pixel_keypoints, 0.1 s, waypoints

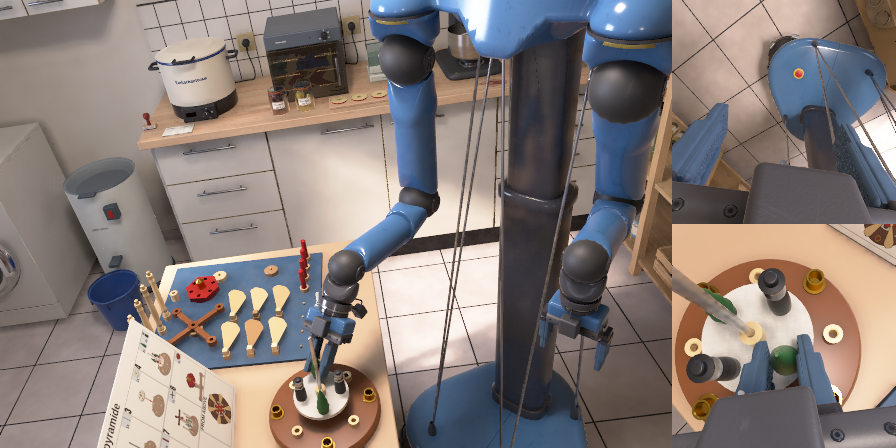R -40 305 1177, -28 96 5, -82 -27 51, 24. L 458 245 1086, 13 81 57, -75 -29 59, 94. Base. Camera 1008, -14 -81 -57

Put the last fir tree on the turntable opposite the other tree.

R495638504483721510477716499 L740619499 B500500500
